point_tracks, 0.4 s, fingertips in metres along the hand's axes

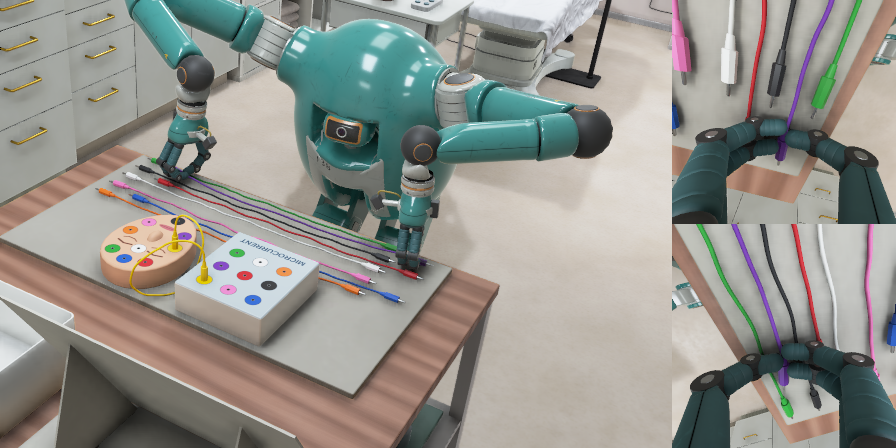R -322 -99 1789, -20 84 51, -67 26 -69, 0, tips 0 -9 129, 12 6 128, -12 10 130. L 141 72 1599, -3 90 44, 28 -42 86, 1, tips 0 10 129, 12 -5 129, -12 -12 130. Base. Camera 912, 9 -84 -53
0: (188.4, 124.8, 1.728)
1: (185.8, 174.8, 1.796)
2: (178.2, 176.9, 1.782)
3 thumb: (0.000, -0.009, 0.129)
4 index: (0.012, 0.006, 0.128)
5 middle: (-0.012, 0.010, 0.130)
10: (415.0, 203.4, 1.545)
11: (411.3, 258.5, 1.608)
12: (409.0, 263.7, 1.589)
13 thumb: (0.000, 0.010, 0.129)
14 index: (0.012, -0.005, 0.129)
15 middle: (-0.012, -0.012, 0.130)
base: (0.000, 0.000, 0.000)

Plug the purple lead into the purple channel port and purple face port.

0: (183.6, 94.1, 1.703)
1: (187.2, 151.3, 1.751)
2: (179.1, 152.6, 1.737)
3 thumb: (0.000, -0.003, 0.125)
4 index: (0.012, 0.003, 0.127)
5 middle: (-0.012, 0.002, 0.128)
10: (427.6, 175.9, 1.501)
11: (408.0, 229.6, 1.568)
12: (406.4, 234.5, 1.551)
13 thumb: (0.000, 0.000, 0.123)
14 index: (0.012, 0.002, 0.125)
15 middle: (-0.012, -0.003, 0.126)
